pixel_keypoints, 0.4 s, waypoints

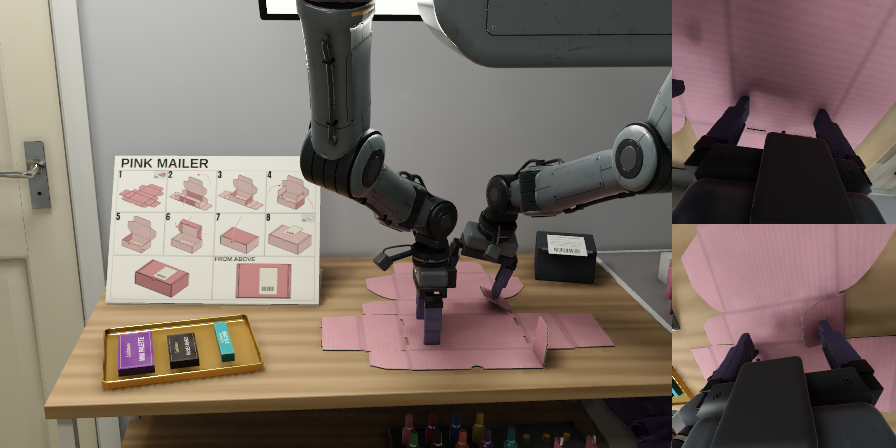R 258 114 1539, -25 81 53, 97 23 11, 94. L 167 184 1460, 0 95 32, 3 32 -95, 94. Base. Camera 655, 0 -95 -32

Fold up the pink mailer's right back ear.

R651520501603584502655604501 L592564499595676501586637498 B500500500
